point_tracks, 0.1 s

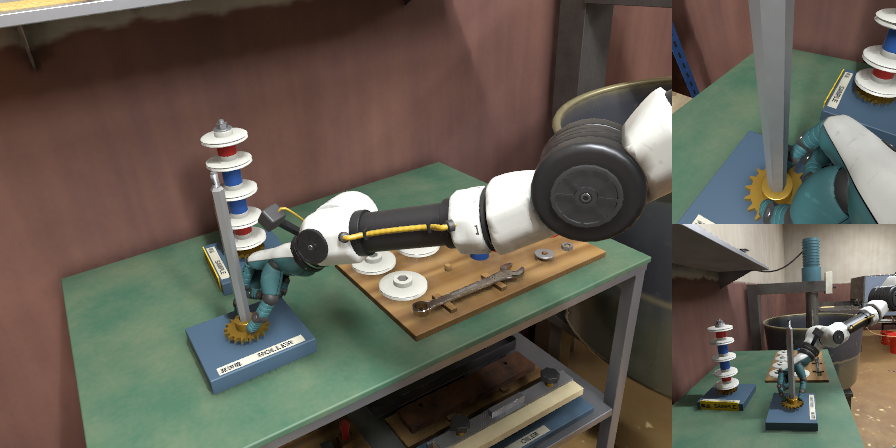R -132 138 832, -39 92 11, -57 -33 76, 19, tips 17 24 125, 16 70 125, 6 45 63, -10 43 56, -22 42 51. Base. Camera 544, -10 -88 -46
0: (276.9, 242.1, 0.819)
1: (252.4, 321.8, 0.817)
2: (240.7, 309.9, 0.846)
3: (0.017, 0.024, 0.125)
4: (0.016, 0.070, 0.125)
5: (0.006, 0.045, 0.063)
6: (-0.010, 0.043, 0.056)
7: (-0.022, 0.042, 0.051)
base: (0.000, 0.000, 0.000)

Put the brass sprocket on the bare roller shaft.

0: (276.9, 242.3, 0.819)
1: (253.5, 323.1, 0.815)
2: (239.8, 309.1, 0.849)
3: (0.016, 0.019, 0.124)
4: (0.015, 0.074, 0.125)
5: (0.006, 0.044, 0.069)
6: (-0.010, 0.041, 0.060)
7: (-0.022, 0.041, 0.054)
